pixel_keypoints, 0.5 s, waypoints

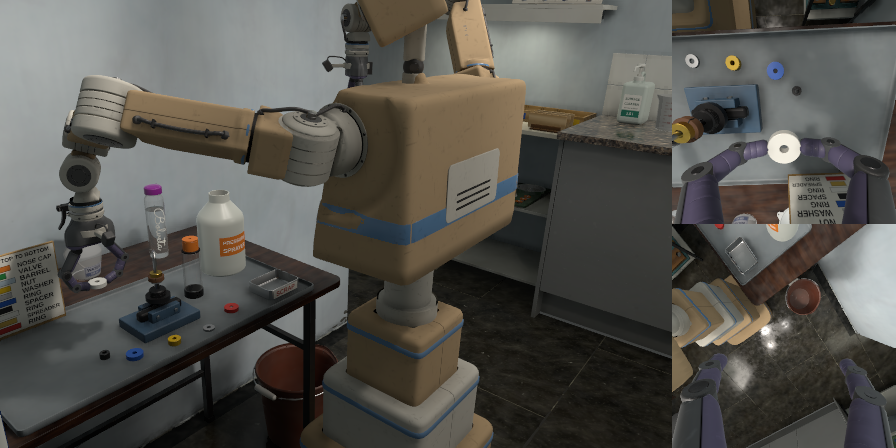R 48 -281 1438, -2 94 35, -21 -35 91, 126, tips 0 -74 146, 0 74 147. L -467 124 1095, -1 94 35, -65 26 -72, 30, tips 0 24 129, 0 -23 130. Base. Camera 645, 2 -94 -35

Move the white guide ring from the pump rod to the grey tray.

R519265500i500500500 L249590519249675524266664514t500495499i500508497 B500500500
